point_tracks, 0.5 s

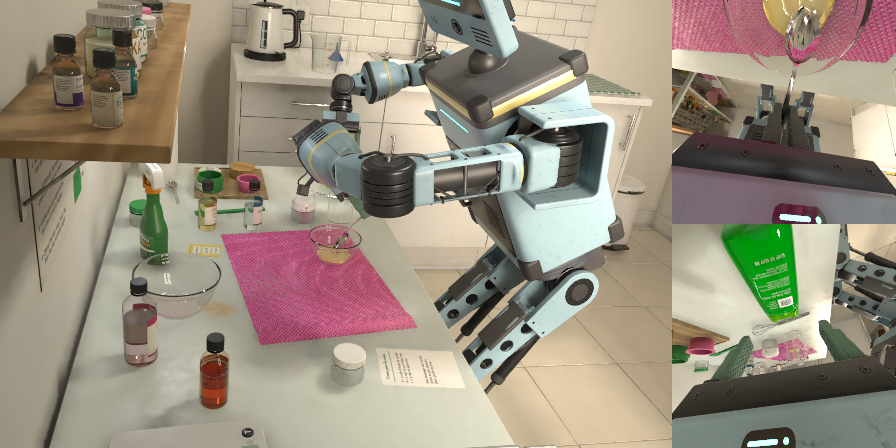R 7 -213 1886, -6 97 -25, 99 8 7, 92. L 65 -29 1463, 55 73 41, -9 -44 90, 9. Base. Camera 714, 10 -90 -43
0: (339.7, 114.1, 1.916)
1: (318.5, 149.8, 1.882)
2: (356.2, 153.0, 1.890)
10: (334.6, 170.6, 1.414)
11: (362.3, 207.8, 1.476)
12: (363.9, 213.0, 1.450)
base: (0.000, 0.000, 0.000)

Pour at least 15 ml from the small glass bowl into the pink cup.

0: (339.7, 114.1, 1.916)
1: (318.5, 149.8, 1.882)
2: (356.2, 153.0, 1.889)
10: (334.6, 175.2, 1.385)
11: (362.9, 213.7, 1.444)
12: (364.1, 217.6, 1.425)
